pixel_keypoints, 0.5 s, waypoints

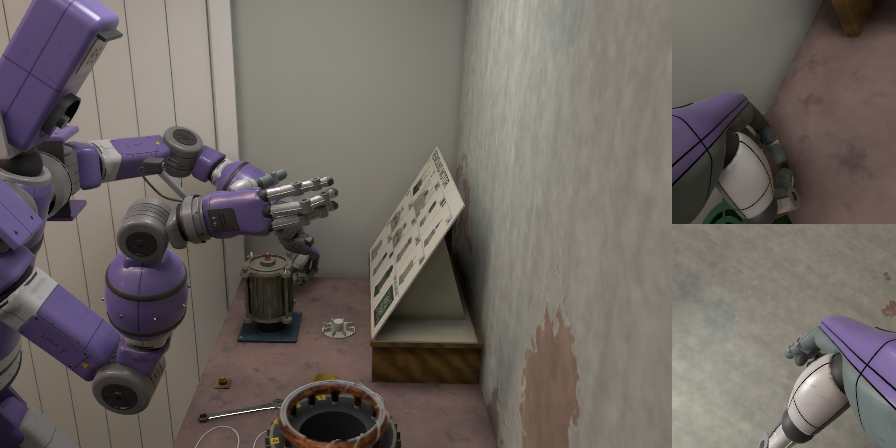R -48 -59 897, 79 -37 49, 58 19 -79, 96, tips 15 -12 123, 21 106 124, 4 106 125, -13 107 122. L -88 154 1669, -19 94 28, -55 14 -82, 1, tips 18 -34 106, 19 -57 109, 7 -43 64, -10 -42 57. Base. Camera 747, 0 -94 -35

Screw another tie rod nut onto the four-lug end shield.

R390483500443426500489443500t500500500 L473461473463530475466528472t500493497i501508496m500499499r500499499 B500500500
